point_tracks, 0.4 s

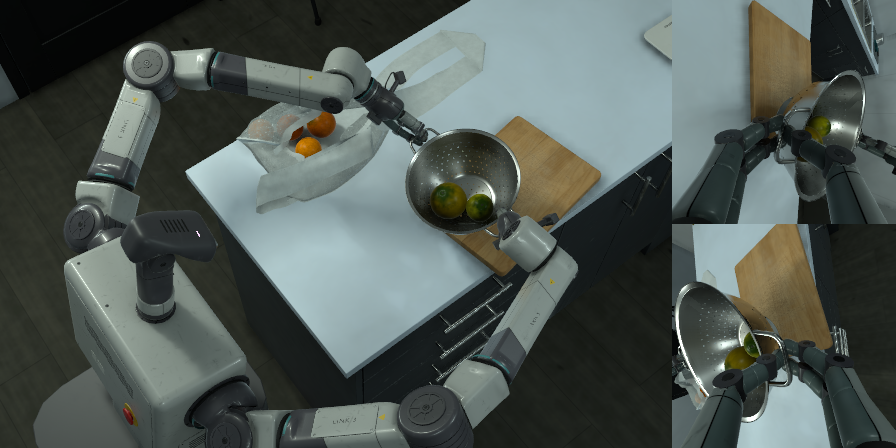R 346 9 1778, 6 -10 99, 47 88 6, 0, tips 0 -4 143, 12 5 145, -12 4 145. L 183 -188 1901, 72 53 45, 45 14 -88, 0, tips 0 3 143, 12 -5 145, -12 -3 145. Camera 1722, -4 -51 -86
0: (515.7, 234.4, 1.658)
1: (504.7, 223.2, 1.777)
2: (509.2, 232.0, 1.778)
3: (0.000, -0.004, 0.143)
4: (0.012, 0.005, 0.145)
5: (-0.012, 0.004, 0.145)
10: (381.0, 102.8, 1.847)
11: (422.4, 135.8, 1.892)
12: (417.5, 135.3, 1.910)
13: (0.000, 0.003, 0.143)
14: (0.012, -0.005, 0.145)
15: (-0.012, -0.003, 0.145)

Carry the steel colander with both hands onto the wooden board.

0: (530.5, 231.2, 1.677)
1: (516.7, 218.4, 1.795)
2: (521.3, 226.9, 1.797)
3: (0.000, 0.005, 0.139)
4: (0.012, -0.002, 0.142)
5: (-0.012, -0.002, 0.142)
10: (388.3, 103.2, 1.864)
11: (430.5, 134.2, 1.908)
12: (425.4, 134.0, 1.926)
13: (0.000, -0.004, 0.139)
14: (0.012, 0.003, 0.141)
15: (-0.012, 0.003, 0.142)
